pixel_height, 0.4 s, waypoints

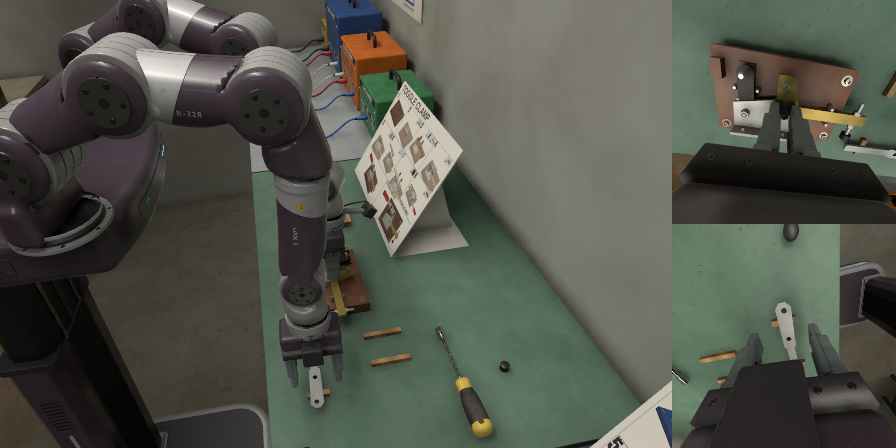R -73 699 520, 1 100 0, -99 1 -12, 63. L -47 702 788, 0 100 0, 15 0 -99, 15. Base. Camera 758, -3 59 80, 100 6 0

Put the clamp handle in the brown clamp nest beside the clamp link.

R315373059 L331268055500407500500 B500500500
